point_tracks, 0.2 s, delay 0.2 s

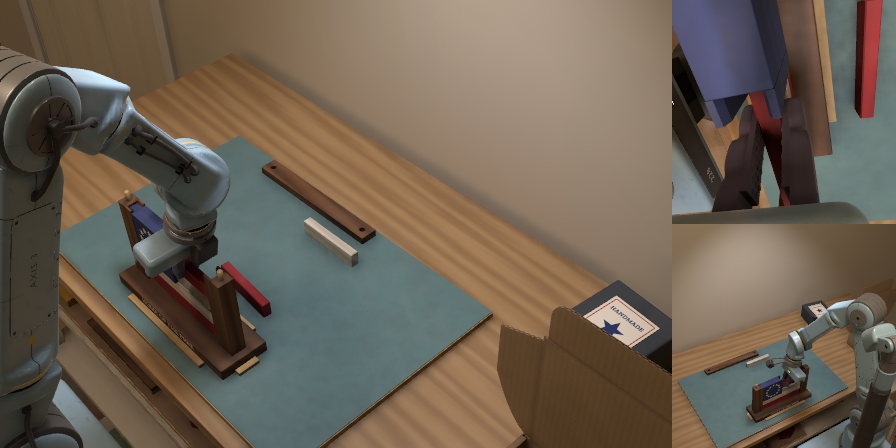R -205 55 1296, -13 58 80, 75 -47 46, 12. Camera 1026, -6 -74 -67
0: (188.8, 211.2, 1.200)
1: (179.2, 267.9, 1.289)
2: (198.3, 256.4, 1.304)

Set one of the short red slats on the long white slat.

0: (191.5, 225.0, 1.216)
1: (185.7, 277.7, 1.308)
2: (197.2, 270.7, 1.317)
